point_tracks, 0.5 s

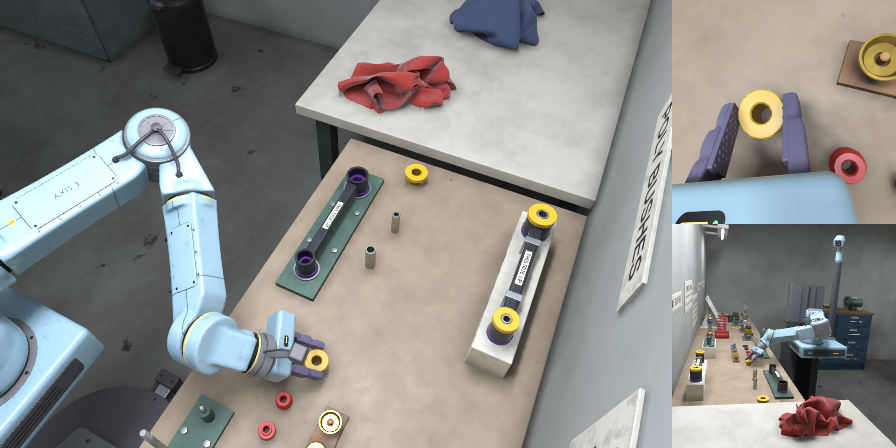R -35 238 835, 81 37 45, -4 81 -59, 39. Camera 843, -4 -59 -80
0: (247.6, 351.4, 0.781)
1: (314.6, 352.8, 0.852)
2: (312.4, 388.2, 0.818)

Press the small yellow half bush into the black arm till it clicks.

0: (243.1, 303.1, 0.776)
1: (308.0, 302.8, 0.854)
2: (311.0, 330.1, 0.825)
